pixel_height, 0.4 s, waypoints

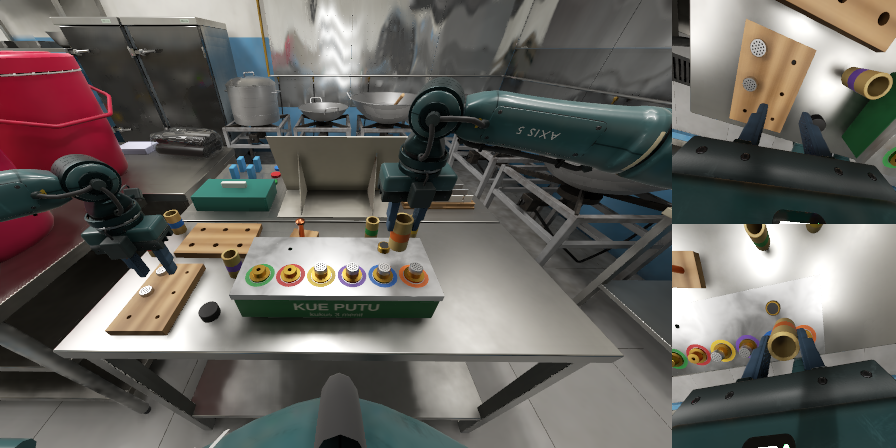R 129 268 343, 0 99 12, 100 0 3, 36. L -374 362 310, 0 100 1, 99 0 13, 45. Base. Head 1 38. Camera 468, 0 62 79, 100 0 0

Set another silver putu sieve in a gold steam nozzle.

R423238197500505500464 L136277073500497501500
